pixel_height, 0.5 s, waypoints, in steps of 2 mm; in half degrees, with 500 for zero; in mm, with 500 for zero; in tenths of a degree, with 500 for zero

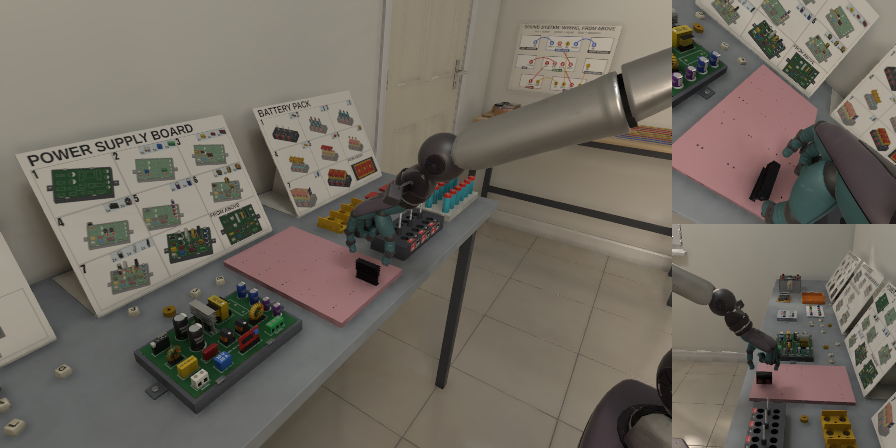R 70 396 665, 0 100 0, -80 0 60, 39, tips 15 9 124, 15 84 126, 6 44 74, -10 40 66, -21 39 59. Base. Camera 1251, 1 45 89, 100 -2 0

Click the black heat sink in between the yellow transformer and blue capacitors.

R367262416501500500501t499500500i500500500m500500500r500500500l501500500 B500500500
